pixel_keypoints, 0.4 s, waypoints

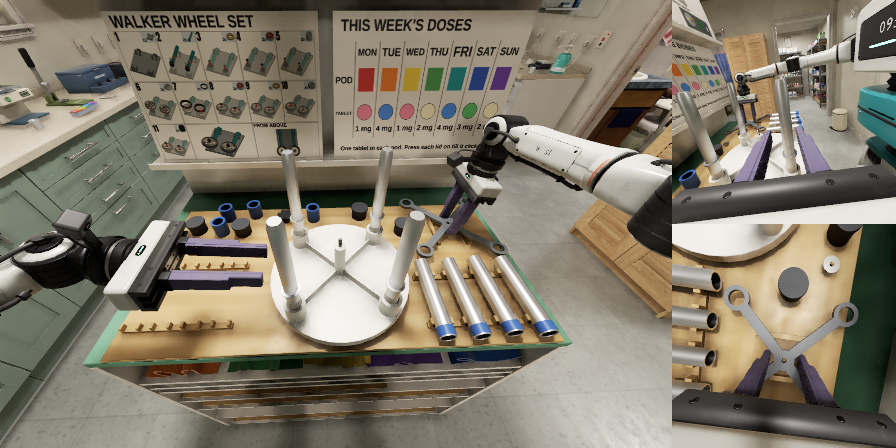R 313 -3 662, -12 72 69, -4 -69 72, 49. L -122 62 368, 98 6 18, 9 68 -73, 44. Base. Head -3 44. Camera 492, 0 -72 -69

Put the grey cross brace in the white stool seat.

R641398342620477363611455362 L334518556416544644414509630 B500500500 E500499
